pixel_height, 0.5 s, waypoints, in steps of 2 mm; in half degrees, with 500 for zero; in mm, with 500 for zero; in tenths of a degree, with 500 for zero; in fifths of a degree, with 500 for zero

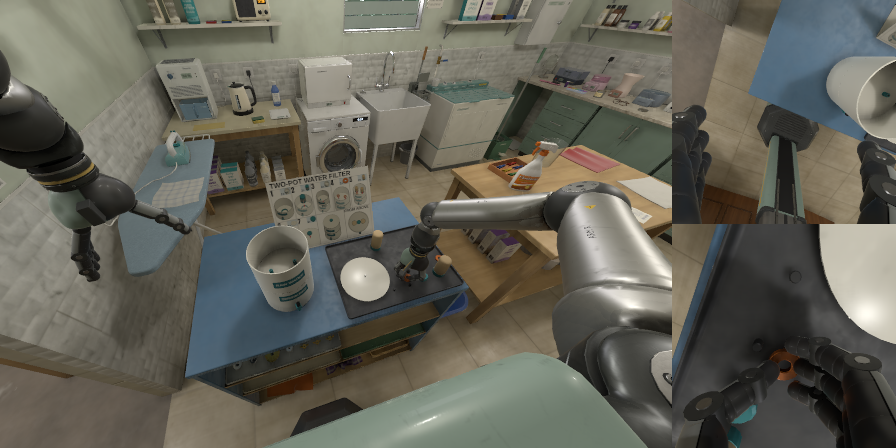R 272 744 444, 0 100 0, -77 0 63, 11, tips 0 -13 144, 23 10 145, 0 16 147, -23 9 145. L -367 331 262, -1 100 0, 81 1 59, 126, tips 0 76 145, 23 -74 147, 0 -74 147, -23 -74 147. Base. Head -16 46. Camera 1621, 0 72 69, 100 0 0

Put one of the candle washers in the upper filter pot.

R408273445500500500489t500508497i500499500m500492497r500499499 L139244645 B500500500
